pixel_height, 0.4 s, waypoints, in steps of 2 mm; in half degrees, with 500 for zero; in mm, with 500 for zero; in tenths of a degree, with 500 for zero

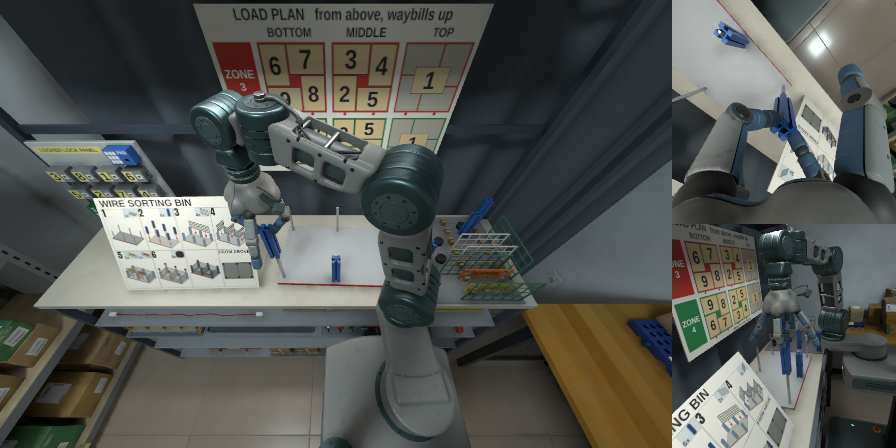R -172 421 347, 0 100 0, -100 0 -2, 20, tips 0 -20 156, 98 0 156, 0 19 157, -108 0 151. Base. Camera 1549, 0 76 65, 100 0 0

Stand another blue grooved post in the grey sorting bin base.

R272245526500501500485t500511494i500500500m500480489r500500500
